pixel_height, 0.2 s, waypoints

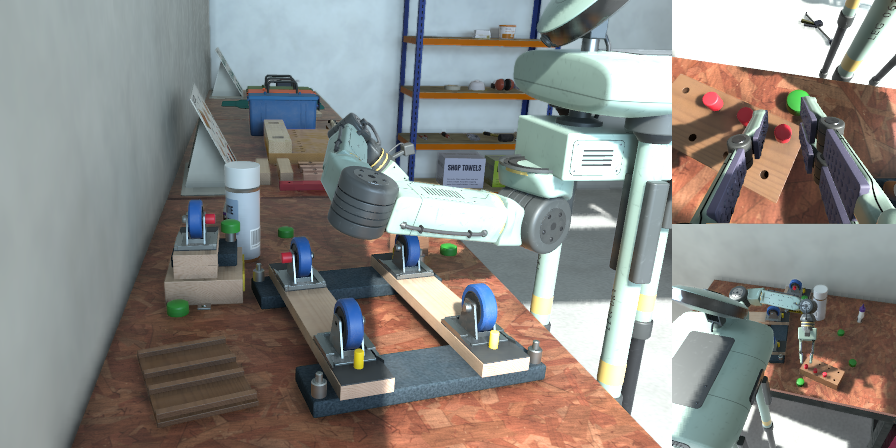R 200 409 1374, 67 71 21, 30 0 -95, 30. Base. Camera 513, 1 31 95, 100 -3 0

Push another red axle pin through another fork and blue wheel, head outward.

R419210099500500500500 B500500500
